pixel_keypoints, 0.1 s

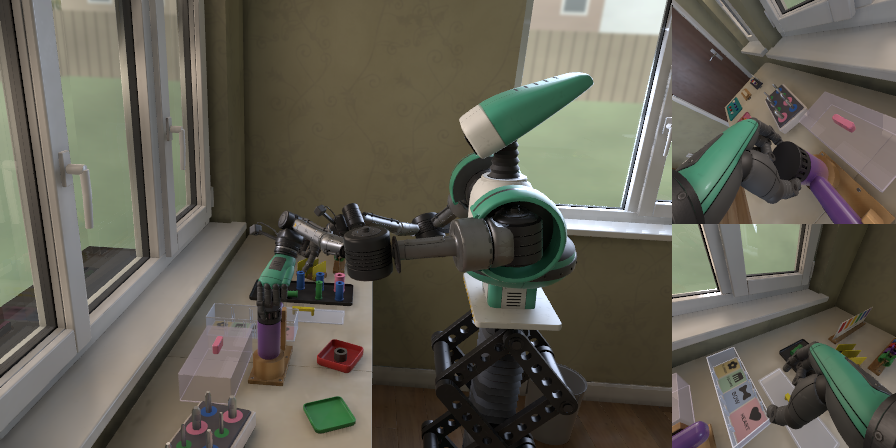R -108 117 1558, -47 88 2, -53 -30 79, 36, tips 15 11 124, 15 82 125, 6 43 74, -10 40 66, -21 39 59. L -165 212 1305, -4 95 31, 34 -28 90, 33, tips 16 -15 124, 15 -80 125, 6 -44 72, -10 -40 64, -21 -39 58. Base. Camera 1563, 4 -95 -32

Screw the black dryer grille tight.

R482504500469563498458551502t500500500i500500500m500500500r500500500l500500500 L434558498439622491428628507t501467491i504533491m500500497r500500497l501500498 B500500500
